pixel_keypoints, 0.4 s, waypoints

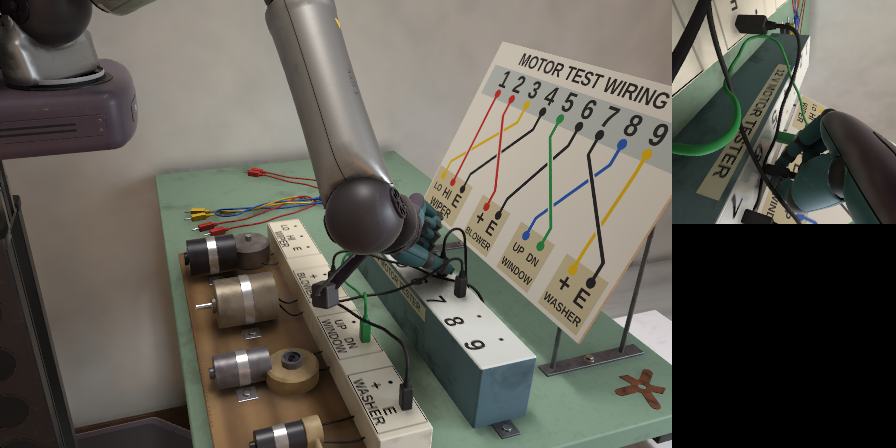R 138 52 783, 74 46 49, -30 -42 86, 0, tips 15 36 124, 16 57 125, 7 44 67, -10 40 59, -21 39 54. Base. Camera 489, 0 -90 -43

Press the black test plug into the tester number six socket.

R539486496t503524490i504479490m500500497r500501498l500501498 B500500500
